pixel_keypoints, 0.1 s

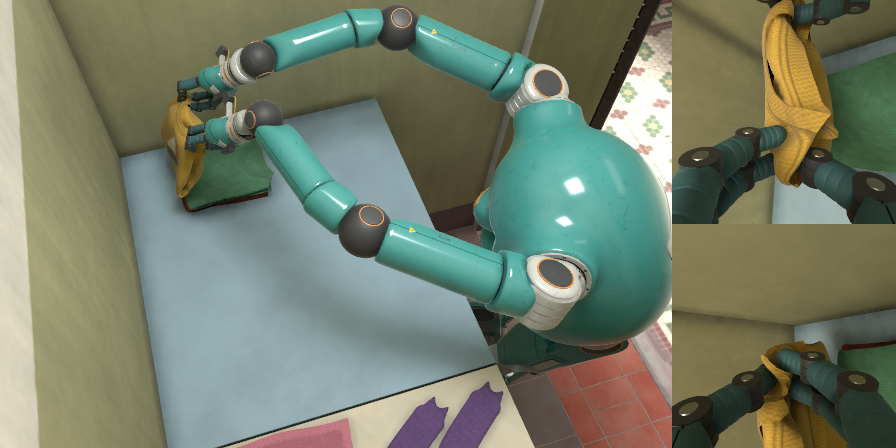R -331 -276 1516, -74 23 63, 67 20 71, 0, tips 0 -12 145, 12 3 147, -12 8 145. L -293 -169 1448, -67 12 73, 74 15 66, 0, tips 0 10 145, 12 -6 146, -12 -9 144. Base. Camera 1340, -2 -55 -84

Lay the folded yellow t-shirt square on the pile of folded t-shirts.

R386286500349313502354316499t500525486i500478487m500483492 L394363500365382499359379502t500476486i500519490m500515493 B500500500
